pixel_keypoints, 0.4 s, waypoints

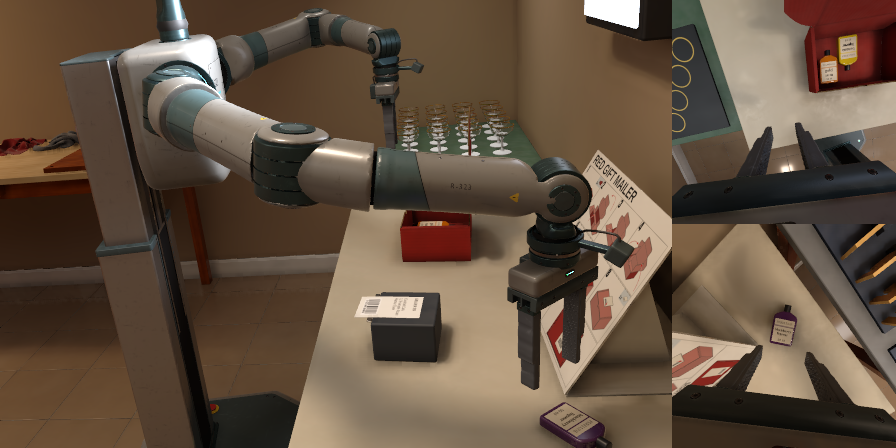R 300 197 899, 10 92 37, -81 29 -51, 78. L 151 -221 1739, 11 93 36, -20 37 -91, 41. Base. Camera 632, -11 -93 -36

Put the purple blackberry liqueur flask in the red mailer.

R728635507748726503702768507 L551311500553381500556372500 B500500500
